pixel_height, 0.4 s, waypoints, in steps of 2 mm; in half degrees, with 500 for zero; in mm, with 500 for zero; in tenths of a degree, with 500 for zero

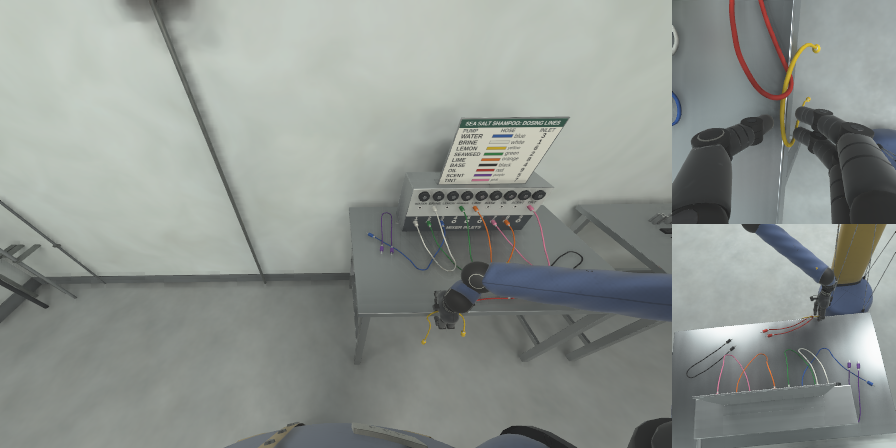R 417 884 421, 17 94 30, 2 31 -95, 26, tips 0 -25 176, 15 24 178, -15 24 178. Base. Camera 1749, 0 68 73, 100 1 0

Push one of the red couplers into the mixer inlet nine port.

R439311433499500500484t500509500i500491500m500492500 B500500500
